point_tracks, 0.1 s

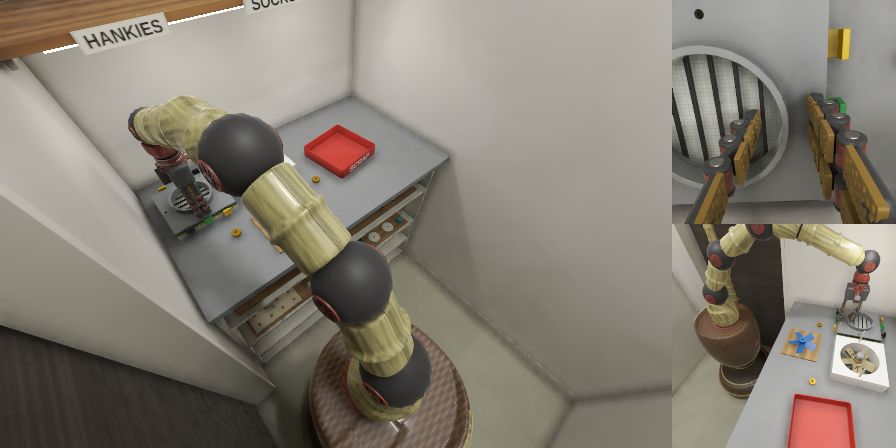R -426 -59 854, -1 60 80, 66 61 -45, 42. Base. Camera 1512, 1 -60 -80
0: (180.0, 175.6, 0.758)
1: (192.9, 198.4, 0.868)
2: (201.7, 209.9, 0.840)
base: (0.000, 0.000, 0.000)

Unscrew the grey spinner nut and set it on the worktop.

0: (177.5, 167.6, 0.740)
1: (191.6, 191.7, 0.851)
2: (199.4, 203.8, 0.822)
